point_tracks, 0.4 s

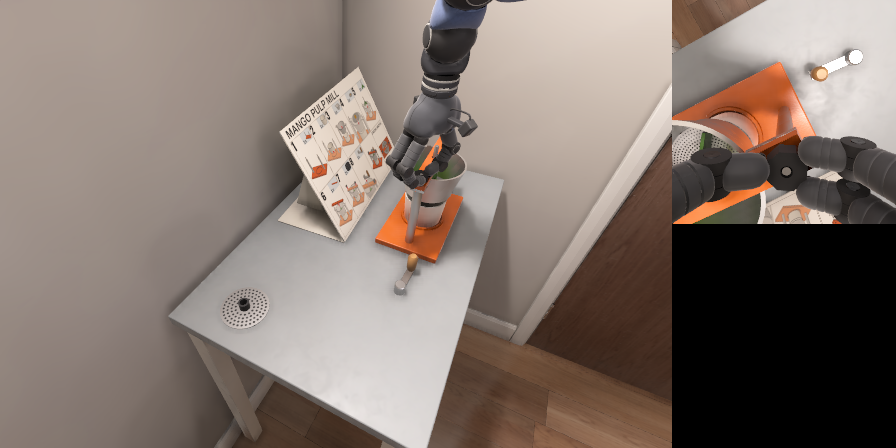R 174 -94 718, 0 74 68, -85 36 -39, 18, tips 0 -21 158, 15 19 160, -15 20 160. Base. Camera 618, -1 -74 -68
0: (431.4, 121.8, 0.637)
1: (427.6, 173.8, 0.725)
2: (413.4, 179.6, 0.711)
3: (0.000, -0.021, 0.158)
4: (0.015, 0.019, 0.160)
5: (-0.015, 0.020, 0.160)
base: (0.000, 0.000, 0.000)

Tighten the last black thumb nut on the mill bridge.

0: (430.5, 122.0, 0.636)
1: (425.7, 177.5, 0.715)
2: (414.1, 176.0, 0.719)
3: (0.000, -0.017, 0.156)
4: (0.015, 0.014, 0.157)
5: (-0.015, 0.015, 0.157)
